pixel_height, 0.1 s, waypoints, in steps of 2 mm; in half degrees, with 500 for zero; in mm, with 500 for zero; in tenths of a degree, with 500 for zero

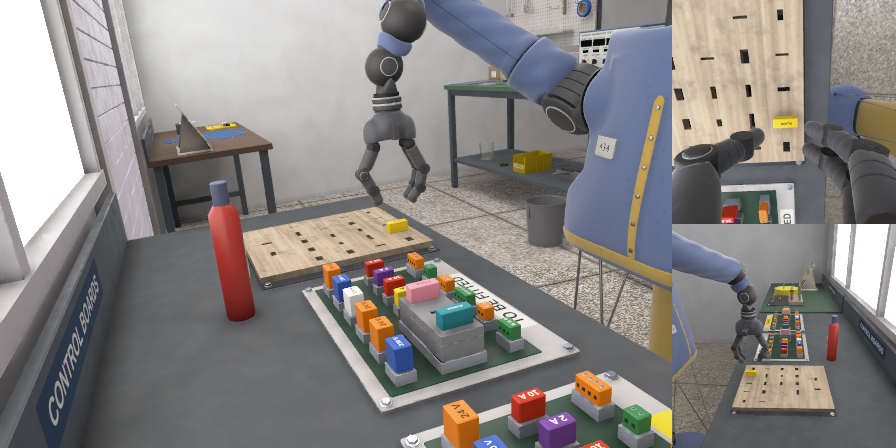R 95 286 1087, 0 100 -1, 98 0 20, 50, tips 0 -37 177, 15 36 178, -15 36 178. Base. Camera 1330, -3 30 95, 99 11 0

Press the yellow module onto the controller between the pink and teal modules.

R393204509501488500499t500500500i500500500m500500500 B500501500
